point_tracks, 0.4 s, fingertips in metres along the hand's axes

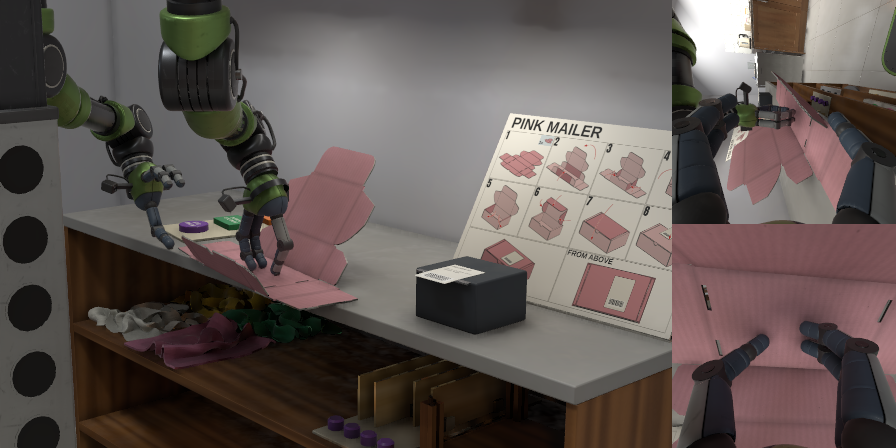R -117 67 1832, 1 98 22, -65 -16 74, 33, tips 0 -25 144, 12 25 146, -12 26 146. L -292 -21 1917, 50 43 -75, -13 89 43, 100, tips 0 59 146, 12 -58 147, -12 -58 147. Base. Camera 476, 0 -98 -21
0: (264.0, 192.9, 1.805)
1: (275.1, 265.9, 1.812)
2: (255.9, 259.8, 1.851)
3 thumb: (0.000, -0.025, 0.144)
4 index: (0.012, 0.025, 0.146)
5 middle: (-0.012, 0.026, 0.146)
10: (144.3, 183.5, 2.007)
11: (167.1, 241.5, 1.943)
12: (171.7, 180.1, 1.891)
13 thumb: (0.000, 0.059, 0.146)
14 index: (0.012, -0.058, 0.147)
15 middle: (-0.012, -0.058, 0.147)
base: (0.000, 0.000, 0.000)

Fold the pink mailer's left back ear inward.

0: (263.5, 197.2, 1.803)
1: (275.1, 270.7, 1.808)
2: (254.1, 263.9, 1.851)
3 thumb: (0.000, -0.028, 0.146)
4 index: (0.012, 0.027, 0.146)
5 middle: (-0.012, 0.027, 0.146)
10: (193.0, 160.9, 2.014)
11: (212.1, 229.0, 1.987)
12: (229.3, 180.5, 1.912)
13 thumb: (0.000, 0.059, 0.145)
